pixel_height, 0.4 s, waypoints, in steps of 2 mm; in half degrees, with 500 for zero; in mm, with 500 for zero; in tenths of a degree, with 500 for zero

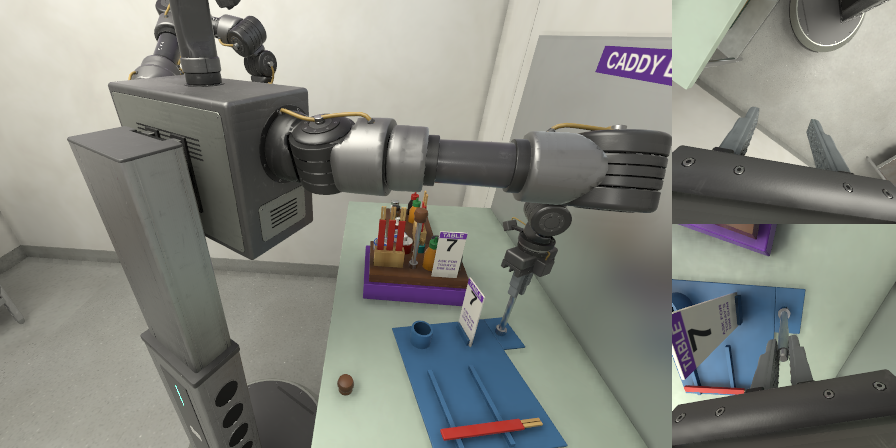R 435 530 579, 0 100 0, 91 0 41, 13. L -223 287 1059, 0 100 0, -91 0 -41, 60. Base. Camera 1507, 0 51 86, 100 0 0

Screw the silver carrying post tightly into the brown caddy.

R517286492501499501487 L267133610 B500500499
